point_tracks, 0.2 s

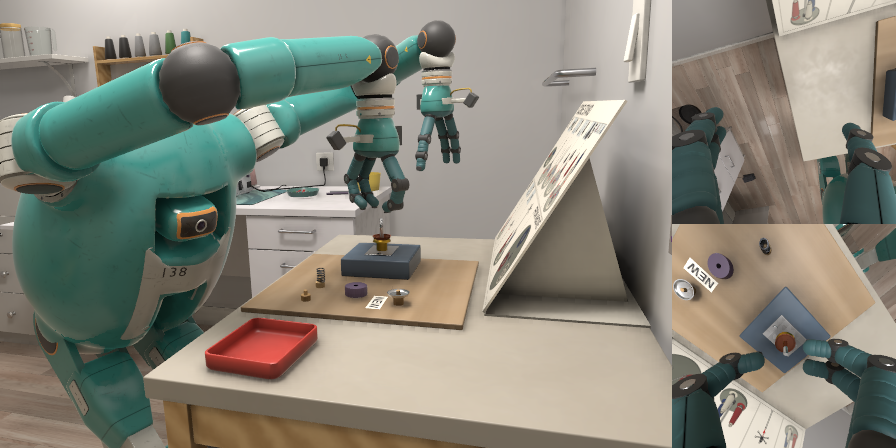R 67 -22 881, 4 98 21, -51 -16 85, 37, tips 0 -28 129, 12 26 131, -12 26 131. L 207 -131 1119, 4 98 20, -57 19 -80, 126, tips 0 75 145, 12 -74 147, -12 -74 147. Camera 266, -4 -98 -20
0: (375.1, 134.1, 0.856)
1: (387.2, 212.0, 0.856)
2: (366.9, 207.1, 0.905)
3: (0.000, -0.028, 0.129)
4: (0.012, 0.026, 0.131)
5: (-0.012, 0.026, 0.131)
10: (435.8, 98.6, 1.095)
11: (420.2, 162.3, 1.060)
12: (450.4, 155.6, 1.177)
13: (0.000, 0.075, 0.145)
14: (0.012, -0.074, 0.147)
15: (-0.012, -0.074, 0.147)

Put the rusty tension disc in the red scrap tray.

0: (378.0, 138.1, 0.861)
1: (390.5, 215.6, 0.862)
2: (370.2, 210.6, 0.910)
4: (0.012, 0.027, 0.131)
5: (-0.012, 0.027, 0.131)
10: (435.8, 98.8, 1.095)
11: (420.2, 162.5, 1.060)
12: (450.4, 155.7, 1.177)
